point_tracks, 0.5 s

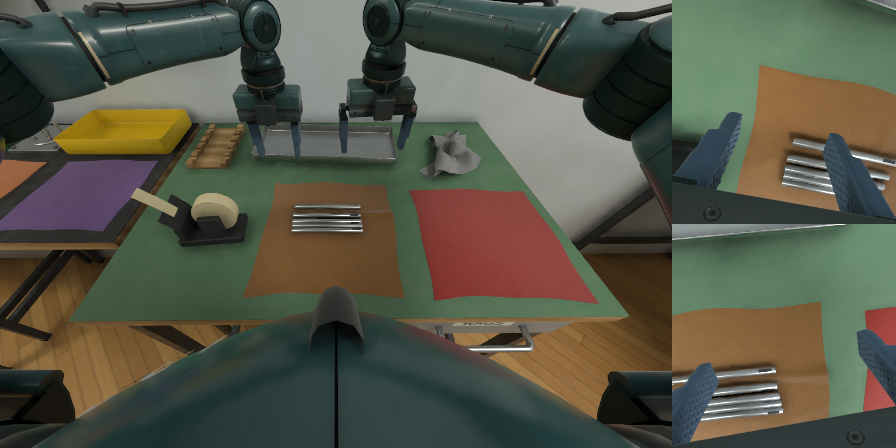R 77 -167 503, 0 60 80, 100 -8 5, 110. L -120 -156 508, 0 64 77, 100 1 0, 65. Base. Head 0 50. Camera 1225, 0 -64 -77
0: (380.3, 81.8, 0.407)
1: (341.0, 145.0, 0.500)
2: (402.3, 141.3, 0.507)
10: (265.9, 88.2, 0.416)
11: (298.5, 149.1, 0.508)
12: (258.2, 148.9, 0.508)
base: (0.000, 0.000, 0.000)
head: (0.001, 0.872)

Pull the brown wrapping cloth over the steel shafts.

0: (381.8, 84.8, 0.412)
1: (342.4, 147.2, 0.503)
2: (404.6, 147.0, 0.503)
10: (266.0, 88.3, 0.416)
11: (298.5, 149.1, 0.508)
12: (258.2, 148.9, 0.508)
base: (0.000, 0.000, -0.001)
head: (0.003, 0.872)
